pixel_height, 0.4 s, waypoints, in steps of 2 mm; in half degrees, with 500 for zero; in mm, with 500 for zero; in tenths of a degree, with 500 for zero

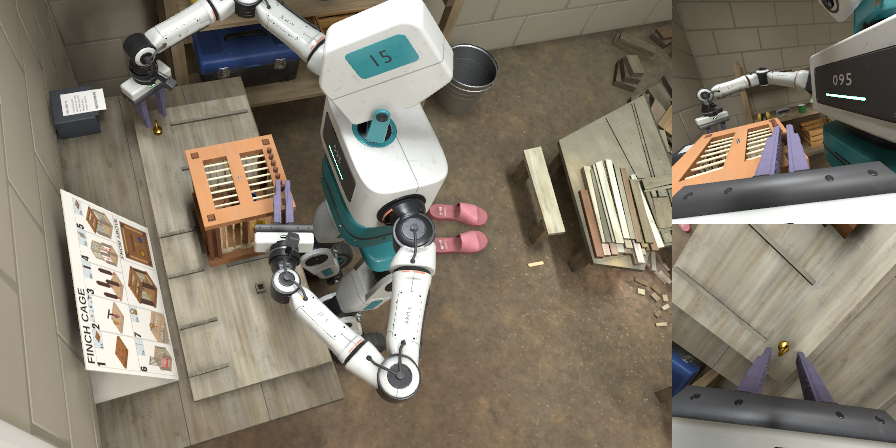R -337 1381 1054, 0 100 0, -64 0 -77, 46. L 25 1200 741, -6 7 100, 100 1 6, 11. Base. Camera 2328, 11 87 47, 99 -12 0

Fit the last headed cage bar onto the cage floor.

R156125452500500500500 L281188559500500500489 B500500500
